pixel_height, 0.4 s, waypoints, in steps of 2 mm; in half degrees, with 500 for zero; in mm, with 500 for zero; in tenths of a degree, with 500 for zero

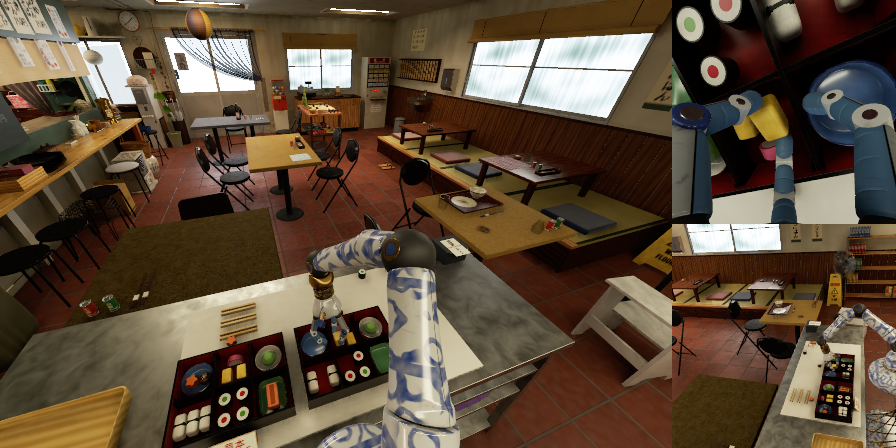R -10 730 470, 16 93 -32, -78 32 54, 43, tips 0 -30 146, 24 14 145, -27 16 146. Base. Camera 1598, 0 55 84, 100 0 0

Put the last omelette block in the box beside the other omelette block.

R332337430500500499497t500502500i500500500m501498500 B500500500
